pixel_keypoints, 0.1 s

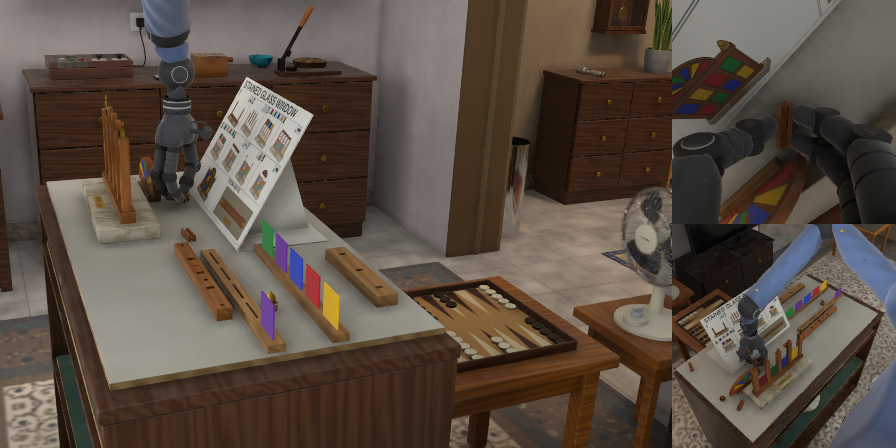R -351 -74 1833, -4 94 32, -44 27 -85, 12, tips 0 -17 176, 15 17 178, -15 17 178. Base. Camera 610, 4 -94 -34

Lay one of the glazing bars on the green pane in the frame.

R346348490350425487344428493t500507498i500495498m500495498 B500500500
